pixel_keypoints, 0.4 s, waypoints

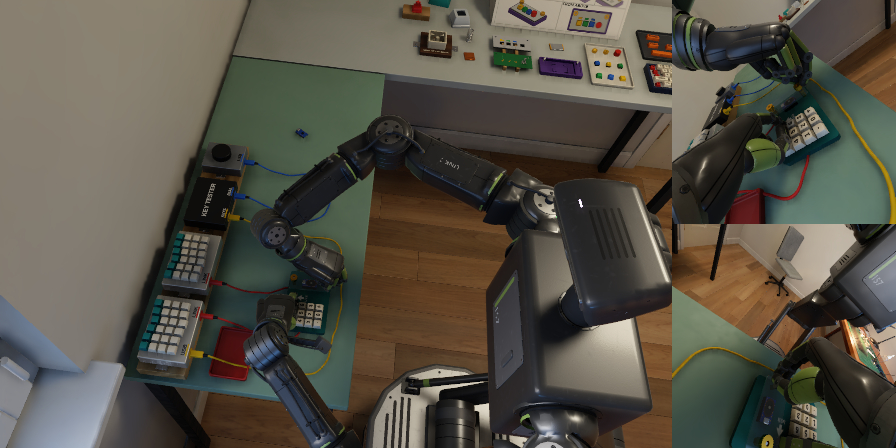R -19 121 1223, 2 57 82, 98 14 -11, 0, tips 24 46 121, 24 56 126, 7 57 125, -10 43 57, -22 41 51. L -110 219 1198, -4 46 89, -6 89 -46, 0, tips 33 -78 94, 29 -109 122, 6 -40 64, -10 -38 59, -22 -38 55. Base. Camera 1140, 4 -55 -84

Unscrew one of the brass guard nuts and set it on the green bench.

R488539499481578501498583498t491483503i500508500m500508500r500498506l501497506 L446623508449658505450645505t500499500i498509503r500500500l500500500 B500500500
